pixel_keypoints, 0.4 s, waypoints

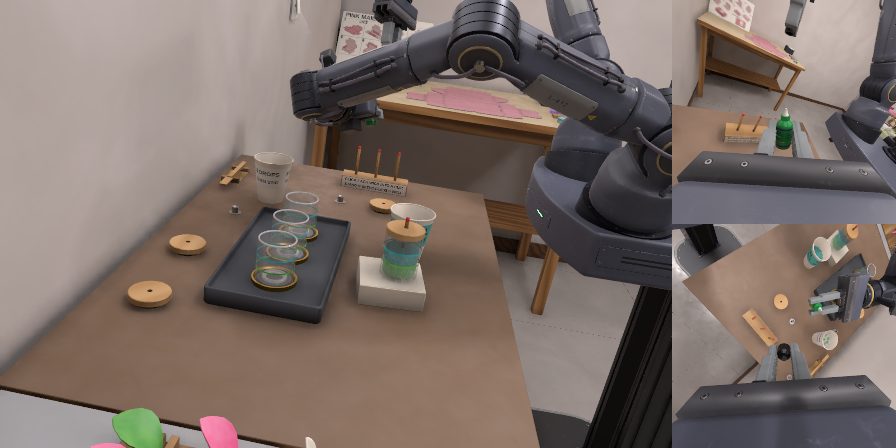R 114 -367 1329, -17 98 -6, -57 -15 -81, 18. L 72 -217 1232, 51 0 86, 86 -10 -51, 19. Base. Camera 462, 12 -91 -39

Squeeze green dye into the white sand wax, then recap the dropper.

R564170479559254473551246478 L511298509554328497540329499 B500500500
